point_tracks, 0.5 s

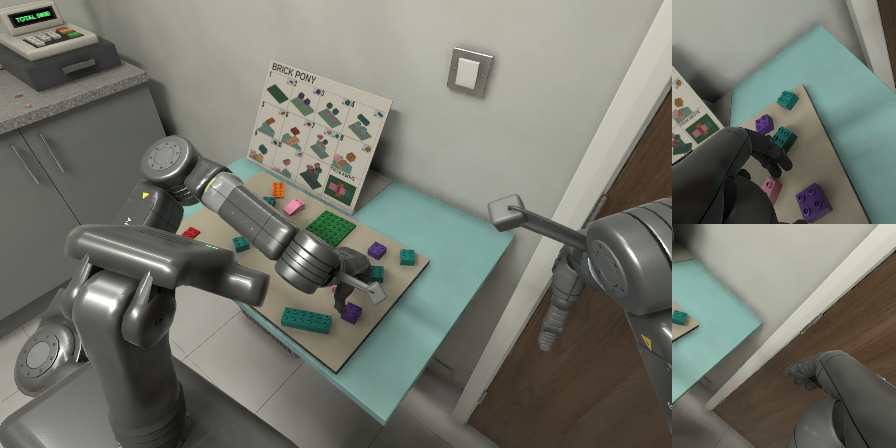R 265 93 459, 1 72 69, 53 -59 61, 96, tips 15 -12 123, 21 106 124, 4 106 125, -13 107 122, -28 104 102. L 28 136 728, 1 72 69, -52 59 -61, 50, tips 15 -14 124, 24 -79 126, 7 -80 125, -10 -40 66, -22 -39 60. Base. Camera 681, -1 -72 -69
0: (602.5, 229.1, 0.376)
1: (546.1, 337.7, 0.424)
2: (563.3, 268.4, 0.495)
3: (0.015, -0.012, 0.123)
4: (0.021, 0.106, 0.124)
5: (0.004, 0.106, 0.125)
6: (-0.013, 0.107, 0.122)
7: (-0.028, 0.104, 0.102)
10: (351.3, 252.2, 0.645)
11: (340.5, 307.8, 0.707)
12: (358.8, 281.6, 0.750)
13: (0.015, -0.014, 0.124)
14: (0.024, -0.079, 0.126)
15: (0.007, -0.080, 0.125)
16: (-0.010, -0.040, 0.066)
17: (-0.022, -0.039, 0.060)
base: (0.000, 0.000, 0.000)

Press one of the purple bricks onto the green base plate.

0: (602.2, 229.1, 0.376)
1: (545.9, 337.8, 0.423)
2: (563.2, 268.3, 0.494)
10: (352.2, 263.8, 0.661)
11: (341.6, 317.3, 0.722)
12: (359.6, 291.0, 0.765)
17: (-0.021, -0.039, 0.060)
